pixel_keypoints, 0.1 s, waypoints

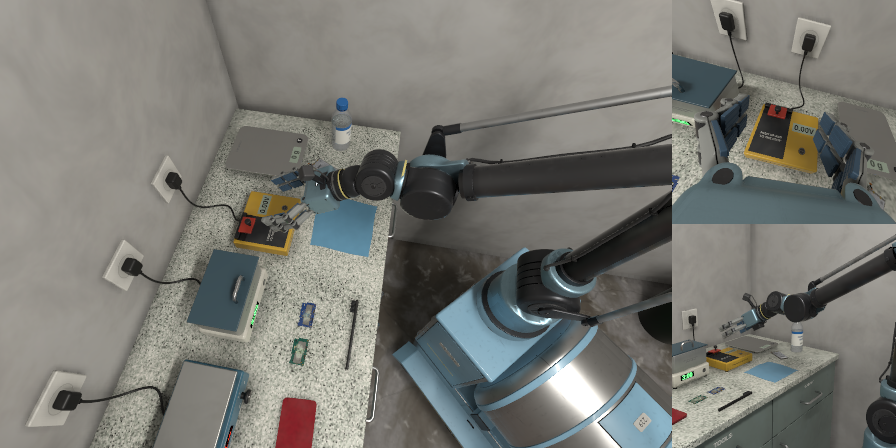R -137 -48 798, -86 19 47, 10 -85 51, 100. Camera 843, 1 -47 -88

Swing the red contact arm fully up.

R480450503435491516440448490
